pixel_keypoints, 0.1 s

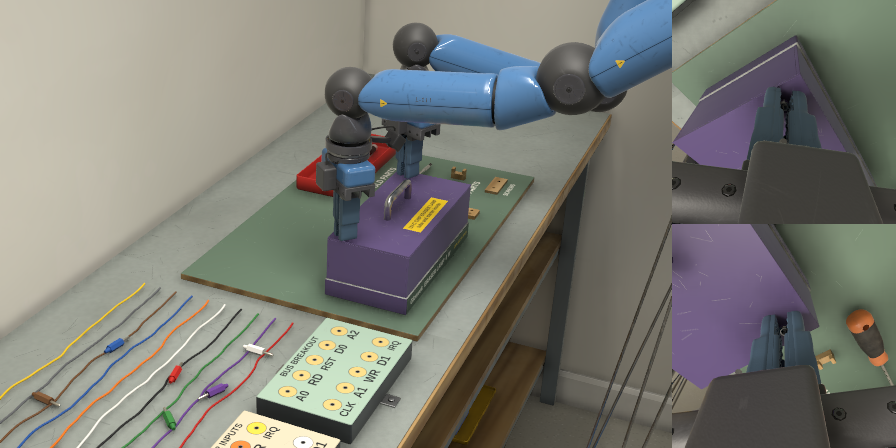R 127 -97 1854, -2 89 45, -67 -35 66, 8. L 15 8 1638, -3 89 45, -40 -42 81, 8. Base. Camera 873, 2 -89 -45

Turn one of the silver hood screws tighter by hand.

R575320500573420500570413500 L511401500509502499508510502 B500500500
